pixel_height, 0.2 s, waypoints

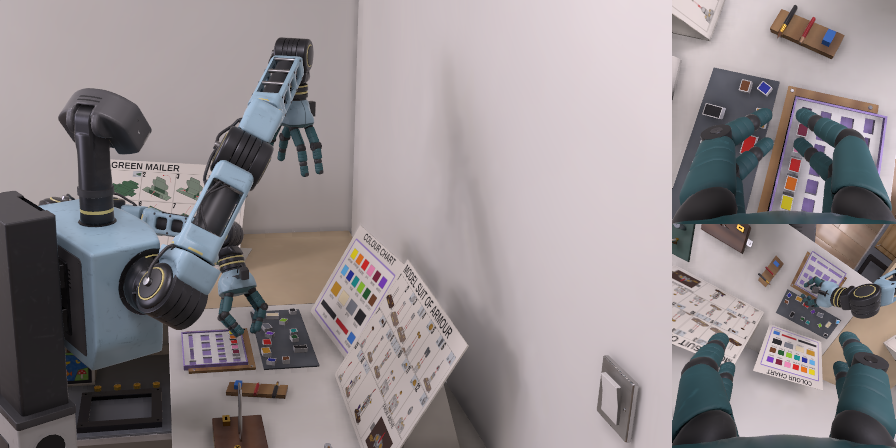R -78 467 1845, 0 100 0, -63 0 78, 112, tips 19 -66 131, 19 66 131, -19 66 131, -19 -66 131. L -180 865 1891, 26 85 -45, -91 6 -40, 23, tips 19 20 131, 19 -20 131, -19 -20 131, -19 19 131. Base. Camera 931, 1 31 95, 100 -2 0

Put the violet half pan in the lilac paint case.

R292161464t500500500i500500500m500500500r500500500 L267318066508444512501i500500500m500500500r500500500 B500500500
